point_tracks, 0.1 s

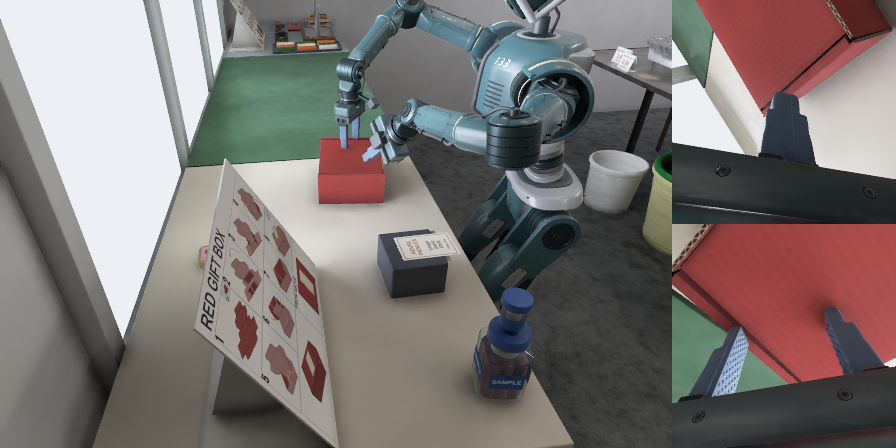R 44 -257 1434, 2 81 58, -46 52 -72, 67. L 84 -174 1217, -48 32 82, 33 93 -18, 0. Base. Camera 678, -2 -84 -55
0: (349.3, 100.1, 1.364)
1: (355.5, 132.7, 1.465)
2: (342.9, 144.1, 1.402)
10: (394.4, 133.2, 1.119)
11: (368.8, 159.1, 1.215)
12: (366.2, 152.1, 1.219)
base: (0.000, 0.000, 0.000)

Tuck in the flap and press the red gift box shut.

0: (349.3, 103.2, 1.369)
1: (356.2, 134.9, 1.470)
2: (343.8, 146.9, 1.409)
10: (395.8, 144.8, 1.079)
11: (365.9, 168.6, 1.172)
12: (362.8, 161.2, 1.174)
